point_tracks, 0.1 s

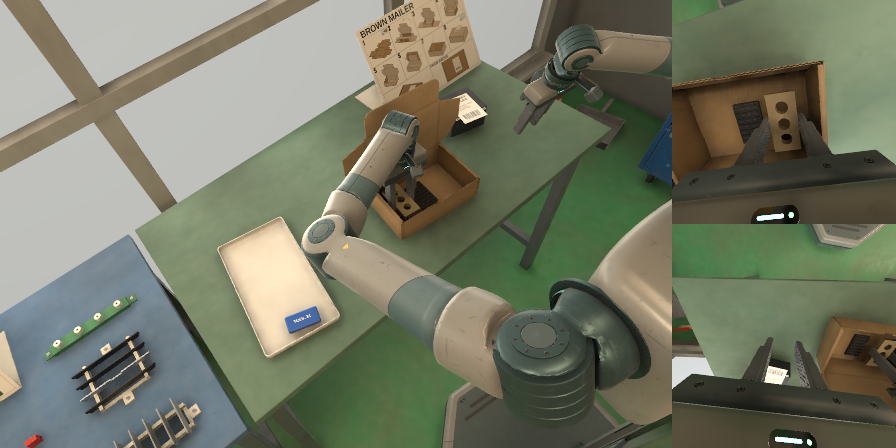R 484 -255 1139, -1 38 92, -85 48 -21, 40. L 178 -67 1224, 13 58 81, -85 48 -21, 49. Base. Camera 1869, -13 -57 -81
0: (546.2, 92.0, 1.028)
1: (534.0, 117.6, 1.145)
2: (516.2, 127.9, 1.133)
10: (399.7, 169.0, 1.127)
11: (389.7, 204.5, 1.217)
12: (410.6, 192.7, 1.231)
base: (0.000, 0.000, 0.000)

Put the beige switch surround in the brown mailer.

0: (546.4, 92.0, 1.028)
1: (534.2, 117.6, 1.145)
2: (516.4, 127.9, 1.132)
10: (399.7, 175.2, 1.146)
11: (391.0, 208.9, 1.236)
12: (409.2, 198.5, 1.249)
